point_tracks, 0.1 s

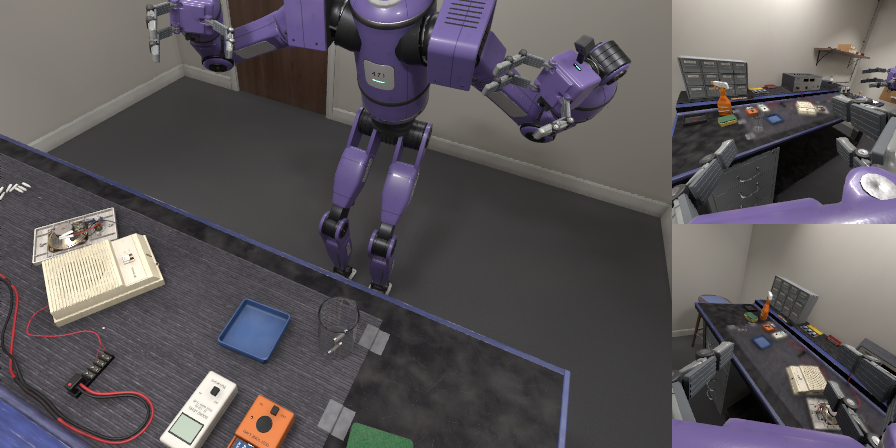R -287 -347 815, 18 86 -48, -95 2 -32, 128. L 334 -221 768, -87 43 -25, -49 -81 33, 128. Camera 681, 5 -71 -70
0: (191.1, 13.6, 0.873)
1: (229.9, 54.0, 0.839)
2: (151.7, 45.8, 0.792)
10: (558.2, 84.3, 0.797)
11: (487.6, 79.0, 0.792)
12: (537.1, 135.0, 0.743)

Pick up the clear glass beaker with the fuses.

0: (191.0, 13.6, 0.873)
1: (229.8, 54.0, 0.839)
2: (151.6, 45.7, 0.791)
10: (554.0, 97.4, 0.779)
11: (482.0, 87.3, 0.774)
12: (526.4, 149.2, 0.730)
